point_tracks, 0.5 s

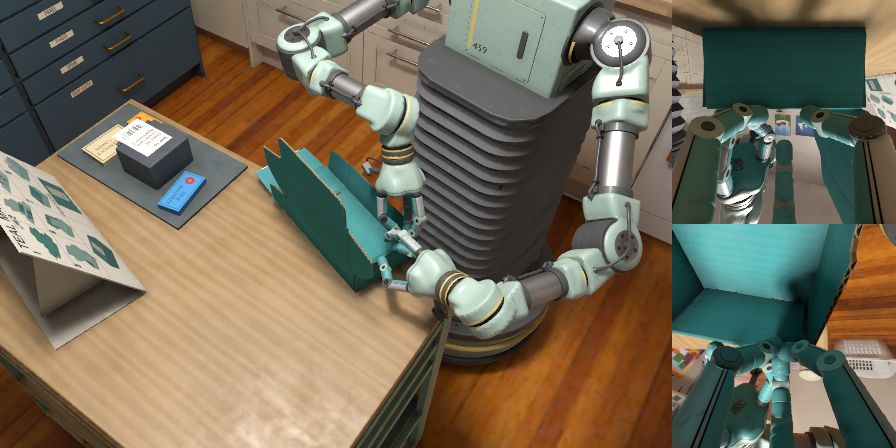R 136 15 1217, 13 90 42, 98 -20 11, 0, tips 0 -10 147, 0 1 144, -11 3 144. L 106 50 1175, -56 -37 74, -59 80 -5, 35, tips 0 26 146, 22 -13 147, -23 -13 146. Base. Camera 1031, -1 -64 -77
0: (398.9, 173.5, 1.166)
1: (399.5, 231.6, 1.216)
2: (409.4, 229.6, 1.218)
3: (0.000, -0.010, 0.147)
4: (0.000, 0.001, 0.144)
5: (-0.011, 0.003, 0.144)
10: (434.5, 276.9, 1.086)
11: (382.6, 261.2, 1.174)
12: (399.9, 237.5, 1.176)
13: (0.000, 0.026, 0.146)
14: (0.022, -0.013, 0.147)
15: (-0.023, -0.013, 0.146)
base: (0.000, 0.000, 0.000)

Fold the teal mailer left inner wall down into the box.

0: (397.6, 181.9, 1.179)
1: (397.4, 238.2, 1.233)
2: (407.2, 236.3, 1.235)
3: (0.000, -0.002, 0.144)
4: (-0.003, -0.008, 0.141)
5: (0.006, 0.002, 0.138)
10: (434.3, 282.3, 1.096)
11: (384.6, 258.0, 1.179)
12: (396.8, 242.3, 1.179)
13: (0.000, 0.019, 0.144)
14: (0.012, -0.007, 0.143)
15: (-0.013, -0.008, 0.143)
